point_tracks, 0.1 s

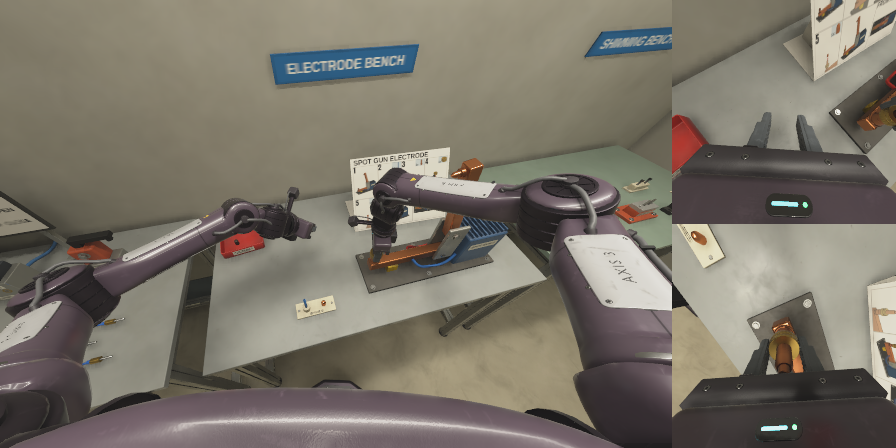R 133 94 743, -1 64 77, 6 -77 64, 40. L -94 7 737, 29 5 96, 89 35 -29, 36. Base. Head 2 50. Camera 765, 0 -64 -77
0: (381.1, 228.9, 0.651)
1: (375.6, 259.3, 0.724)
2: (374.7, 243.9, 0.762)
10: (288.5, 223.2, 0.622)
11: (313.6, 228.0, 0.729)
12: (299.1, 222.1, 0.745)
base: (0.000, 0.000, 0.000)
head: (0.032, 0.871)

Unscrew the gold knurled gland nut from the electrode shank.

0: (381.7, 228.7, 0.651)
1: (377.5, 253.5, 0.737)
2: (374.4, 248.6, 0.749)
10: (288.7, 223.3, 0.623)
11: (313.8, 228.1, 0.729)
12: (299.3, 222.1, 0.746)
